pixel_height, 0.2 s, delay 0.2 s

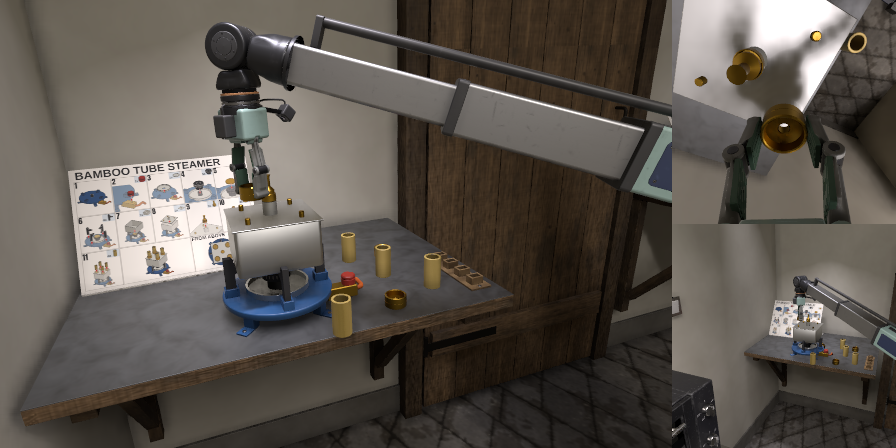R -157 164 732, 1 100 0, 72 -1 -69, 43. Base. Camera 430, -2 31 95, 100 5 0

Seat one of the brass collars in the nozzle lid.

R245202238500500501491 B500500500
